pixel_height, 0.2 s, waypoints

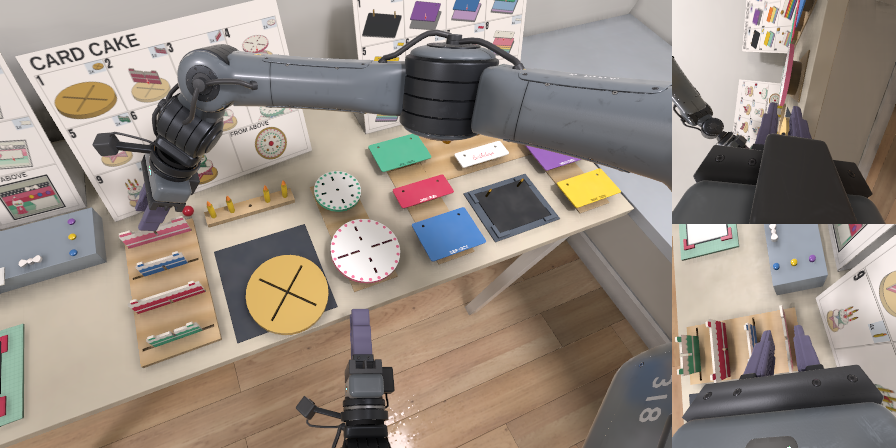R -291 566 337, -53 82 -21, -36 0 93, 30. L 70 628 182, -2 0 100, 0 100 0, 20. Base. Camera 646, 4 86 50, 100 -5 0

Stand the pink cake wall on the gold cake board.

R150220063500500500484 L359318018 B500500500
